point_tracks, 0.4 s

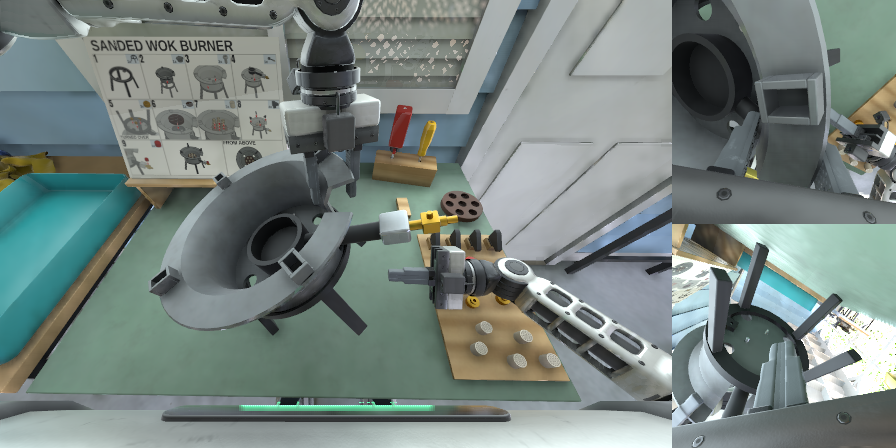R 116 101 443, -99 0 12, 1 99 12, 0. L -4 -49 335, 4 77 63, 95 -22 21, 45. Base. Head 0 52. Camera 498, 0 -61 -79
0: (457.8, 276.0, 0.428)
1: (393.6, 269.2, 0.442)
2: (393.4, 278.9, 0.444)
10: (328.2, 100.4, 0.259)
11: (352.8, 186.2, 0.342)
12: (311.5, 194.2, 0.329)
base: (0.000, 0.000, 0.000)
head: (0.000, 0.908)

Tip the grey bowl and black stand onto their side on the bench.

0: (406.5, 272.5, 0.434)
1: (344.6, 264.9, 0.444)
2: (344.5, 274.9, 0.446)
10: (242.0, 80.7, 0.249)
11: (302.5, 169.8, 0.321)
12: (266.6, 182.8, 0.319)
head: (0.002, 0.906)
